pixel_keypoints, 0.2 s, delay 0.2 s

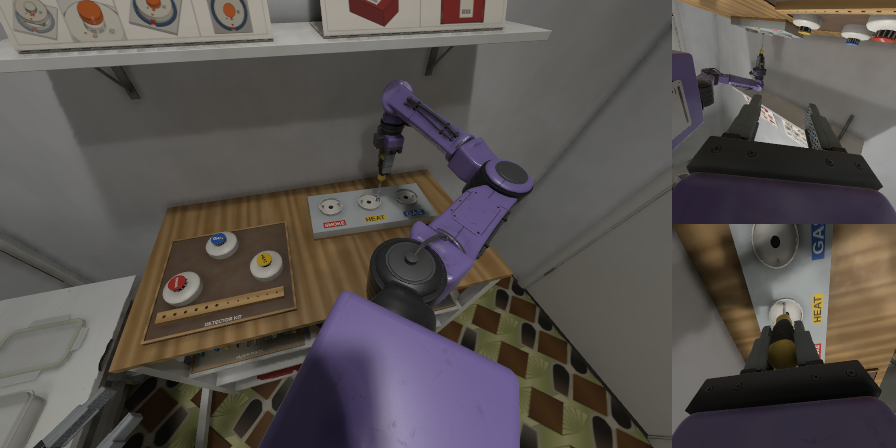R 161 -193 749, 0 65 76, 22 74 -64, 30. L -344 289 349, 46 -63 62, -89 -34 30, 60. Base. Head -62 49. Camera 647, 0 -66 -75

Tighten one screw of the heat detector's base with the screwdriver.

R554363502546409498548419506 L176898502 B500500500
